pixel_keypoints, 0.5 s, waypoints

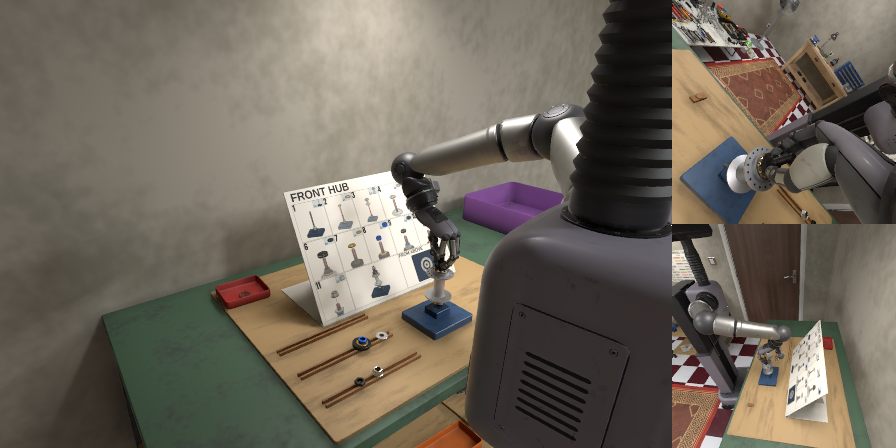R 218 76 871, 1 93 37, 59 29 -75, 11, tips 13 26 104, 20 50 105, 6 49 105, -9 36 48. Base. Camera 549, -1 -93 -37

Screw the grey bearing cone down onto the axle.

R609472501605551497603557505t502511497i499495498m500495498r500500500 B500500500
